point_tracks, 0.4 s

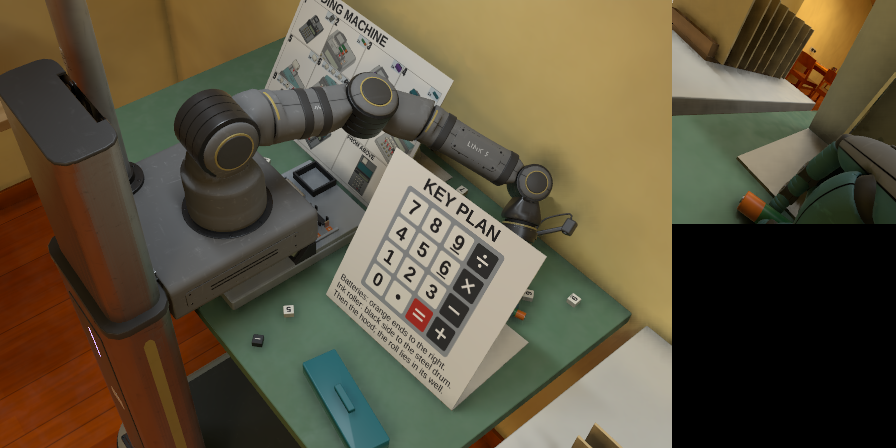R 305 145 1330, 10 87 49, -53 46 -71, 1, tips 14 30 103, 13 50 105, 6 37 59. Base. Camera 1101, 1 -66 -75
0: (512.4, 247.7, 1.271)
1: (513.6, 303.3, 1.338)
2: (509.1, 309.9, 1.323)
3: (0.014, 0.030, 0.103)
4: (0.013, 0.050, 0.105)
5: (0.006, 0.037, 0.059)
base: (0.000, 0.000, 0.000)

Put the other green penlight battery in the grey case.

0: (515.3, 232.2, 1.243)
1: (516.2, 289.9, 1.309)
2: (512.0, 296.2, 1.295)
3: (0.013, 0.039, 0.101)
4: (0.014, 0.041, 0.102)
5: (0.006, 0.037, 0.056)
